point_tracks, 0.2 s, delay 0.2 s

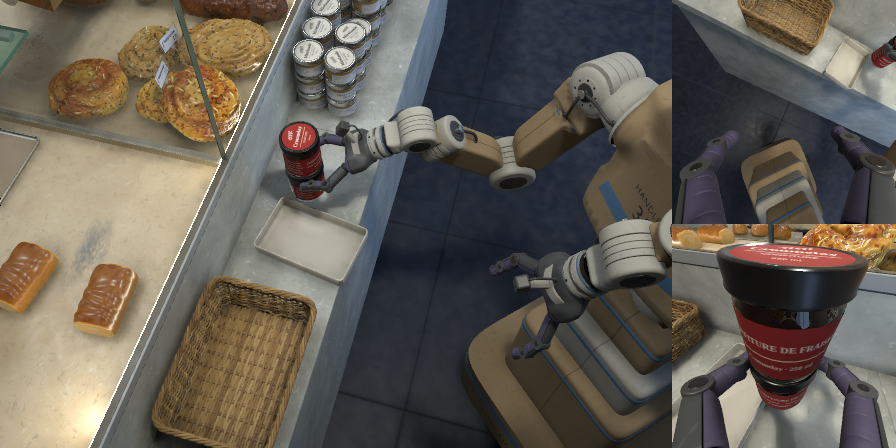R -57 -109 1318, -86 26 44, 0 -86 51, 63, tips 0 -41 145, 0 39 146. L 253 127 987, -40 39 83, -16 -92 35, 108, tips 0 63 146, 0 -62 147. Camera 1205, -4 -51 -86
0: (359.9, 148.6, 1.266)
1: (305.3, 185.0, 1.297)
2: (306.4, 150.1, 1.339)
3: (0.000, -0.041, 0.145)
4: (0.000, 0.039, 0.146)
10: (563.9, 284.1, 0.887)
11: (496.9, 268.1, 1.009)
12: (519.0, 353.0, 0.964)
13: (0.000, 0.063, 0.146)
14: (0.000, -0.062, 0.147)

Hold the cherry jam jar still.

0: (369.8, 178.1, 1.230)
1: (316.5, 218.1, 1.256)
2: (311.9, 187.9, 1.291)
3: (0.000, -0.003, 0.134)
4: (0.000, -0.013, 0.125)
10: (549.6, 309.7, 0.928)
11: (481.9, 280.2, 1.042)
12: (486.5, 365.2, 1.000)
13: (0.000, 0.064, 0.146)
14: (0.000, -0.063, 0.147)
